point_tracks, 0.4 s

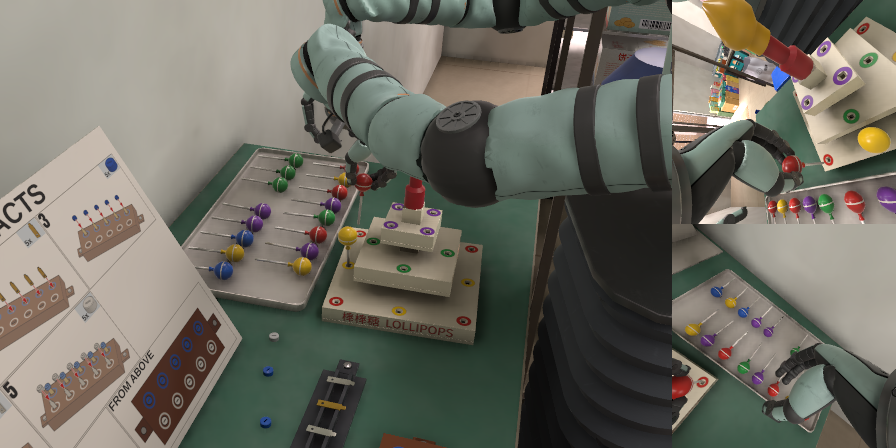R 4 -133 1083, 40 89 22, -84 26 47, 32, tips 12 17 105, 20 62 105, 6 62 105. L 40 -62 1000, -27 63 73, -95 -4 -31, 18, tips 13 -22 104, 20 -54 105, 5 -53 105. Base. Camera 1398, 2 -84 -54
0: (304.9, 58.5, 1.056)
1: (352.5, 128.4, 1.070)
2: (322.9, 139.5, 1.095)
3: (0.012, 0.017, 0.105)
4: (0.020, 0.062, 0.105)
5: (0.006, 0.062, 0.105)
10: (392.2, 113.6, 0.913)
11: (350.9, 177.4, 0.994)
12: (376.9, 179.1, 1.006)
13: (0.013, -0.022, 0.104)
14: (0.020, -0.054, 0.105)
15: (0.005, -0.053, 0.105)
base: (0.000, 0.000, 0.000)

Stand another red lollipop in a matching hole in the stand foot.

0: (319.1, 59.7, 1.089)
1: (354.9, 133.5, 1.100)
2: (329.3, 138.4, 1.134)
3: (0.013, 0.016, 0.105)
5: (0.005, 0.062, 0.105)
10: (392.4, 113.6, 0.913)
11: (355.7, 177.7, 0.996)
12: (371.9, 178.8, 1.004)
13: (0.013, -0.034, 0.101)
14: (0.019, -0.048, 0.103)
15: (0.005, -0.047, 0.103)
